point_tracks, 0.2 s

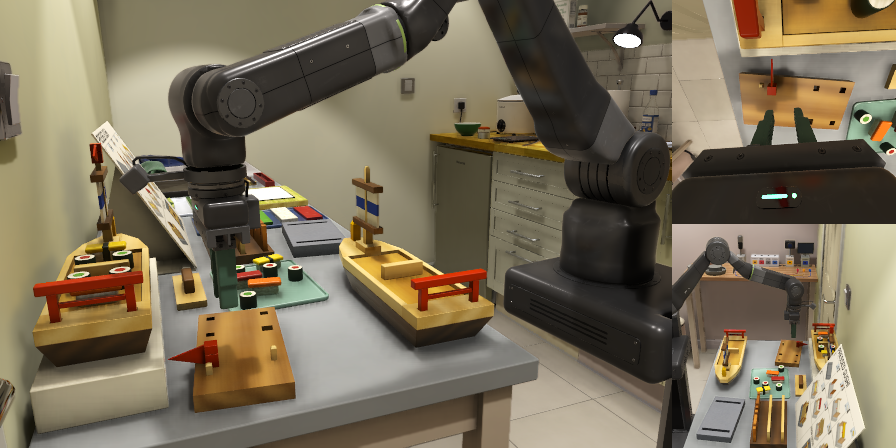R -133 82 644, 2 97 26, -37 -23 90, 28. Base. Camera 337, -3 -97 -25
0: (216.2, 192.9, 0.613)
1: (228.2, 298.2, 0.622)
2: (220.7, 284.3, 0.666)
base: (0.000, 0.000, 0.000)

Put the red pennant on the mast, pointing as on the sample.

0: (202.2, 215.4, 0.598)
1: (212.0, 323.6, 0.605)
2: (209.7, 307.4, 0.651)
